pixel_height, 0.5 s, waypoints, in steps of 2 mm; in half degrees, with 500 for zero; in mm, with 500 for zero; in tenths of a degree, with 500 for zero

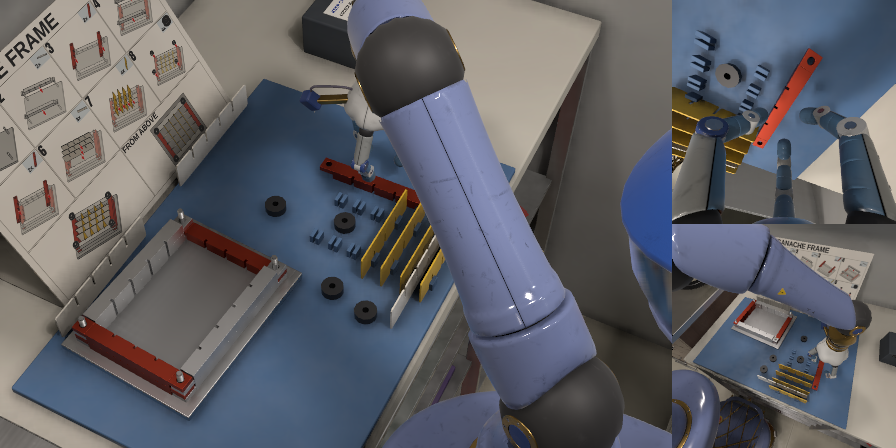R 42 1041 962, 0 100 0, 47 0 89, 42, tips 0 -29 147, 25 14 146, -25 15 147. Base. Camera 1912, -1 78 63, 100 2 0

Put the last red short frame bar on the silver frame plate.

R377177415500500500499t500501500i500500500m502499500 B500500500
